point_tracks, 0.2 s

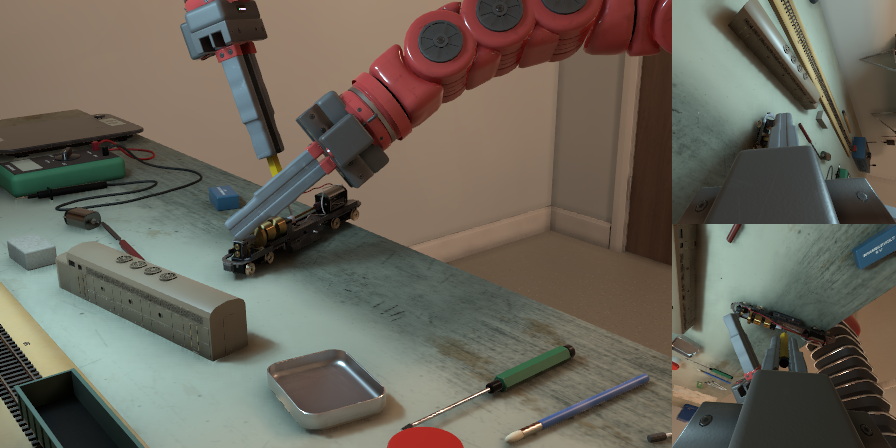R -66 -78 821, 32 94 13, 34 -24 91, 10. L -84 0 752, -76 65 -7, -63 -76 -15, 0. Camera 1140, -3 -95 -32
0: (225.5, 23.0, 0.806)
1: (260.4, 145.2, 0.808)
2: (273.0, 140.5, 0.835)
10: (343.2, 137.3, 0.760)
11: (233.3, 214.9, 0.750)
12: (247.9, 232.0, 0.753)

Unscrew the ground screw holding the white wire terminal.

0: (224.7, 22.0, 0.806)
1: (262.0, 143.4, 0.812)
2: (270.6, 140.2, 0.831)
10: (342.9, 139.0, 0.760)
11: (233.4, 217.1, 0.751)
12: (248.0, 234.2, 0.754)
